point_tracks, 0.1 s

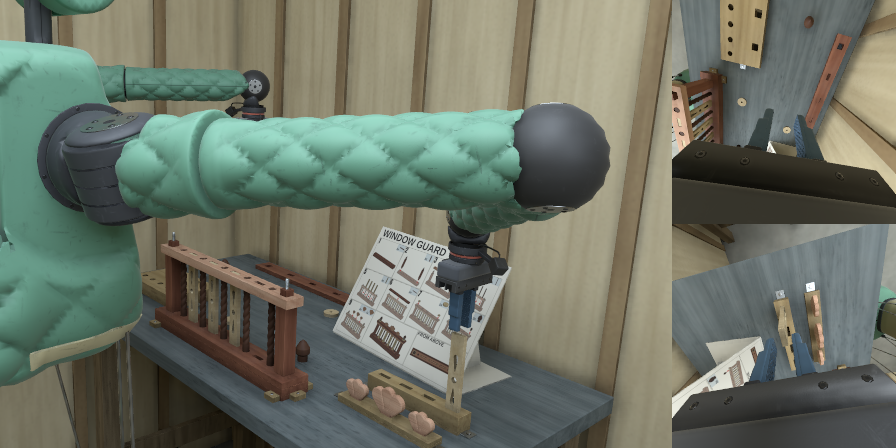R 231 183 1272, -5 97 23, -74 12 -66, 23. L -237 -178 1935, -5 97 23, 74 -12 66, 30. Base. Camera 666, 5 -97 -22
0: (465.5, 259.3, 1.245)
1: (466.4, 318.9, 1.286)
2: (452.2, 323.7, 1.258)
10: (252.3, 117.3, 1.908)
11: (258.6, 159.6, 1.951)
12: (244.0, 160.6, 1.918)
base: (0.000, 0.000, 0.000)

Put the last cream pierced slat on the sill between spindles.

0: (465.4, 262.2, 1.246)
1: (466.6, 321.7, 1.288)
2: (452.4, 326.6, 1.259)
10: (252.2, 117.5, 1.909)
11: (258.5, 159.8, 1.952)
12: (243.9, 160.8, 1.919)
